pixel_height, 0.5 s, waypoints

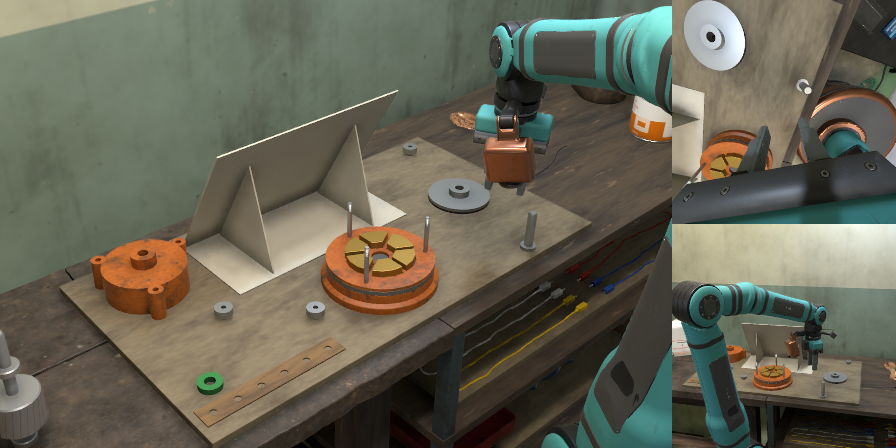R 272 694 1201, -1 100 0, 94 1 -33, 40. Camera 841, 0 54 84, 100 0 0

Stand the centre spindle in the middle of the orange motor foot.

R534192122500500499500
